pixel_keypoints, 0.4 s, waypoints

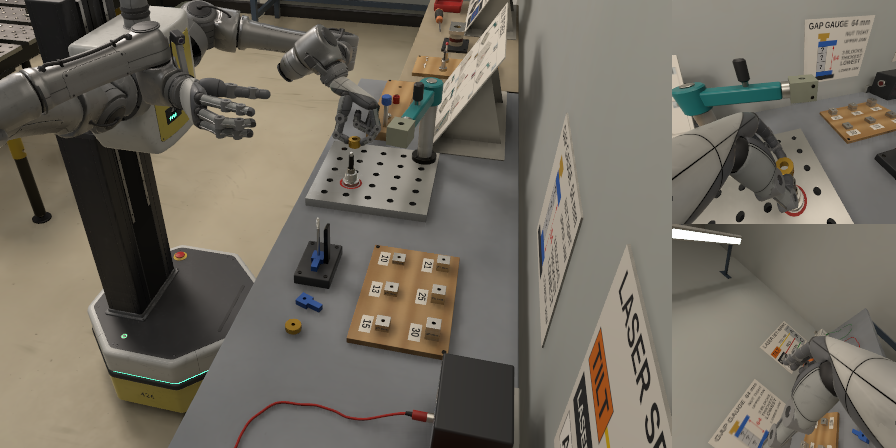R -134 -201 995, 99 9 -7, -11 53 -84, 104, tips 9 -10 133, 25 112 135, 7 113 135, -11 113 131. L 44 -178 1328, -9 99 14, -98 -11 15, 11, tips 16 -30 122, 18 -66 124, 7 -49 68, -11 -47 60. Base. Camera 1621, 0 -80 -60

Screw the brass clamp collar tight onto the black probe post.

R349309501427298501410338501 L523301497514382495523383497t500494499i501506498m500501500r500500500 B500500500
